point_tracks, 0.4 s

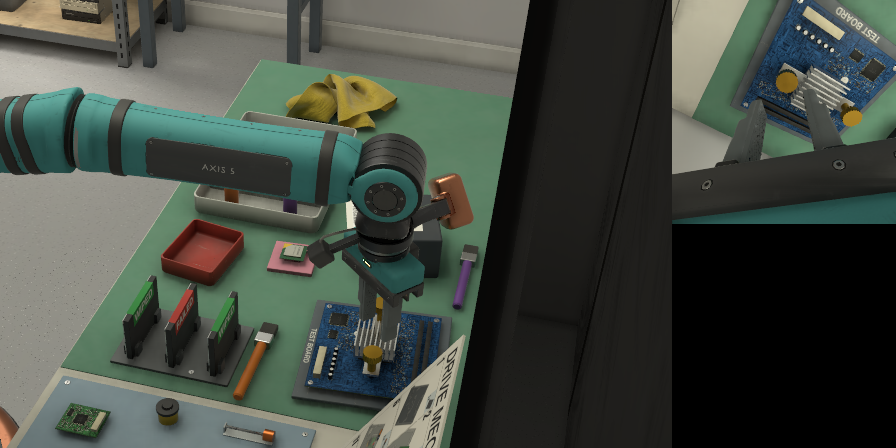R 54 125 1396, -3 80 60, -56 -51 65, 37. Camera 1056, 3 -80 -60
0: (382.7, 246.8, 1.324)
1: (390.1, 332.5, 1.377)
2: (364.5, 307.4, 1.414)

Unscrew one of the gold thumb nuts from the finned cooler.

0: (382.7, 248.0, 1.325)
1: (390.3, 333.5, 1.379)
2: (364.7, 308.4, 1.416)
